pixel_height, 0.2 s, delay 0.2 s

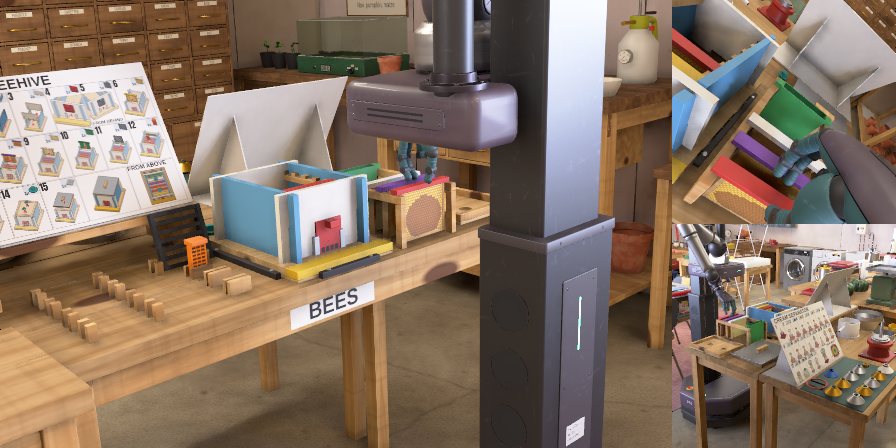R 147 371 1598, 0 100 0, -65 0 76, 28, tips 15 26 124, 24 69 125, 7 68 126, -10 40 66, -21 39 60. Base. Camera 501, -1 28 96, 100 5 0

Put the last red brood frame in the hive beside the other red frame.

R419181116500499500483t500507500i500492501m500490500r500500499l500500500 B500500500
